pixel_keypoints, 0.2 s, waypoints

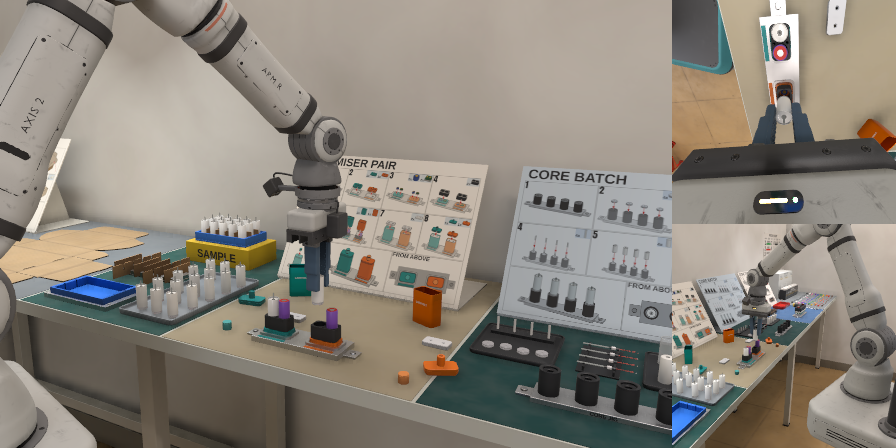R -29 91 955, -1 98 22, 46 -19 87, 19. Base. Camera 1208, 0 -98 -21

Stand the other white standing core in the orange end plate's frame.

R481492505476606507486596502
